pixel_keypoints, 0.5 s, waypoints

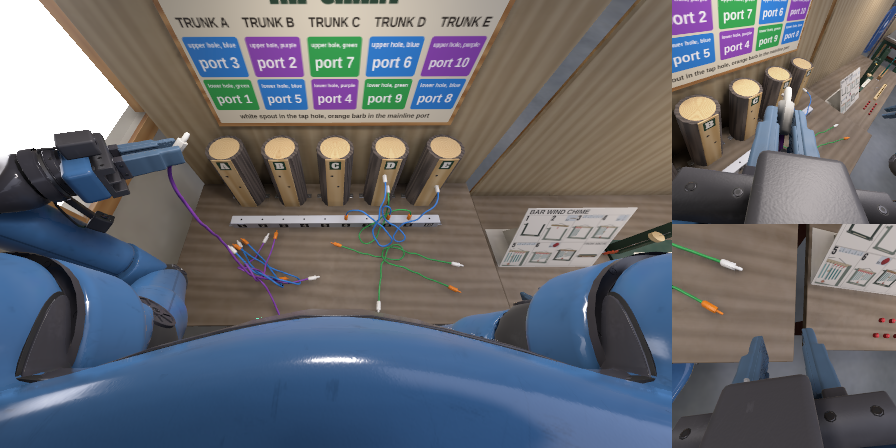R 550 199 622, 22 -5 98, 91 -35 -22, 36. L -270 -119 371, 77 -39 51, 62 66 -43, 15. Base. Head 0 62. Camera 1738, 0 -47 -88

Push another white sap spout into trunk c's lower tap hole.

R731634498 L229413459335392483331380464 B500500500
